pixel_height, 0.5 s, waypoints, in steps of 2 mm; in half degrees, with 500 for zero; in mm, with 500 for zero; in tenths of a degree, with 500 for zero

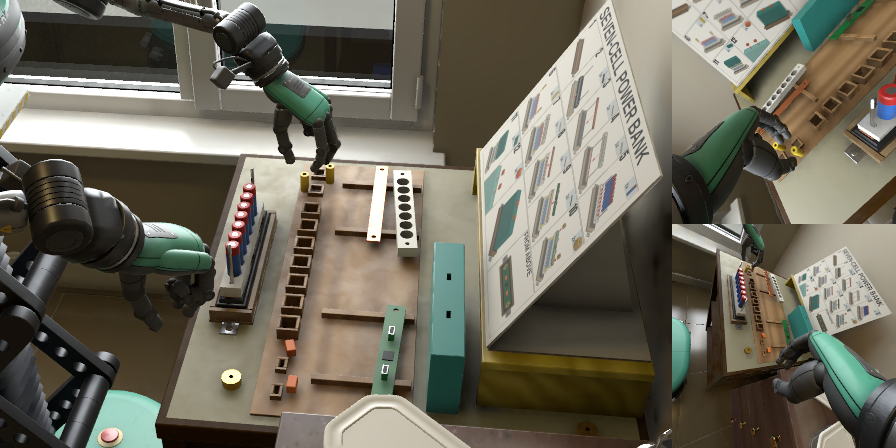R -169 691 745, 1 100 -1, 69 0 72, 22, tips 15 29 124, 24 66 126, 6 65 126, -10 40 66, -21 39 60. L -46 851 1261, 0 100 -1, -94 0 35, 28, tips 15 -25 125, 24 -68 126, 6 -68 125, -10 -41 66, -22 -39 59. Base. Camera 1714, 0 61 79, 100 0 0

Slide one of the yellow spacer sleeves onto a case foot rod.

R168309511500500500499t500500500i500500500m500500500r500500500l500500500 L302169421502500501486t500492500i500508500m500506500r500500500l500500500
